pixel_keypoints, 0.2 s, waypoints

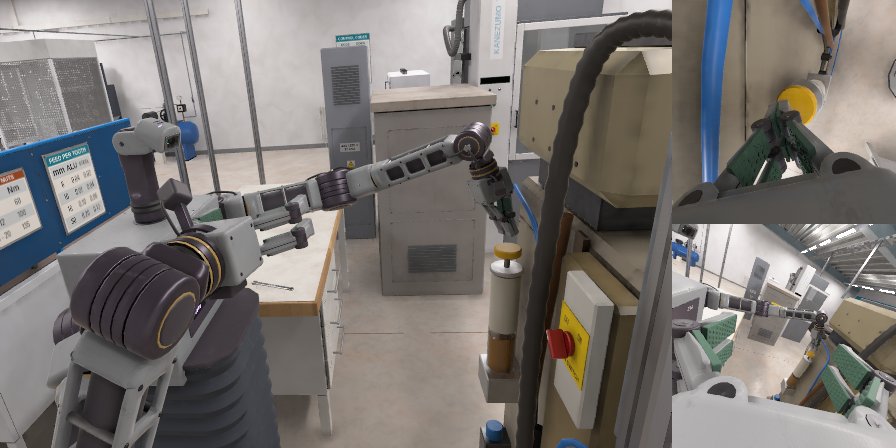R -95 -5 576, 29 -30 91, 93 -12 -34, 112. L 415 9 1085, 44 86 26, -86 48 -16, 0. Camera 1729, -8 -93 -36

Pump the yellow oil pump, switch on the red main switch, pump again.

R376543500381502501473483499 L651439500664508500673500501
